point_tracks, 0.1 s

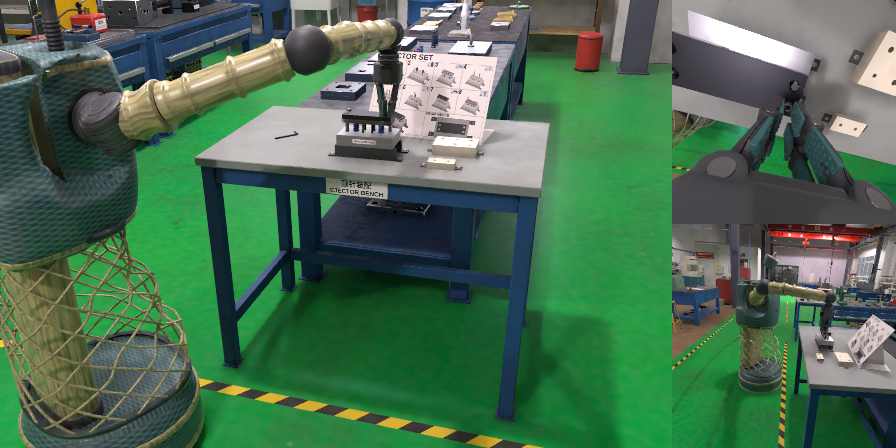R 159 -352 2034, 1 93 37, 95 11 -29, 12. Base. Camera 706, -3 -90 -42
0: (387.1, 70.0, 1.990)
1: (381.2, 109.0, 2.039)
2: (391.3, 109.6, 2.029)
base: (0.000, 0.000, 0.000)

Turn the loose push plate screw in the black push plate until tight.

0: (386.0, 69.5, 1.990)
1: (381.6, 108.2, 2.043)
2: (386.6, 109.3, 2.030)
